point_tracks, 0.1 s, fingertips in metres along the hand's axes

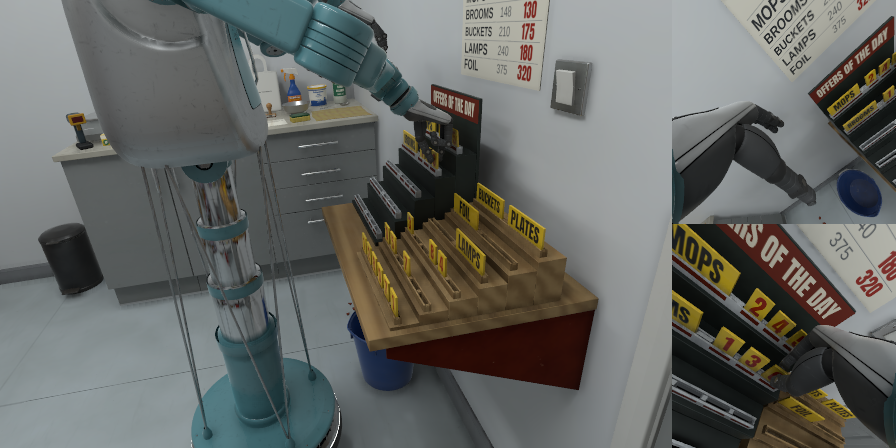R 225 -154 968, 17 89 43, 98 -18 -2, 0, tips 15 37 125, 16 55 126, 6 44 66. L 74 -467 1176, 9 90 42, -98 15 -11, 96, tips 15 12 123, 21 -106 124, 4 -106 125. Base. Camera 479, -9 -90 -42
0: (430.6, 101.5, 0.916)
1: (430.1, 155.9, 0.968)
2: (438.8, 154.3, 0.968)
3 thumb: (0.015, 0.037, 0.125)
4 index: (0.016, 0.055, 0.126)
5 middle: (0.006, 0.044, 0.066)
10: (359.0, 4.0, 1.125)
11: (341.2, 55.1, 1.170)
12: (382.4, 50.6, 1.182)
13 thumb: (0.015, 0.012, 0.123)
14 index: (0.021, -0.106, 0.124)
15 middle: (0.004, -0.106, 0.125)
base: (0.000, 0.000, 0.000)

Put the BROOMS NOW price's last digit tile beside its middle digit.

0: (430.5, 100.1, 0.915)
1: (429.0, 154.8, 0.967)
2: (439.9, 152.8, 0.967)
3 thumb: (0.015, 0.032, 0.125)
4 index: (0.015, 0.061, 0.126)
5 middle: (0.006, 0.044, 0.068)
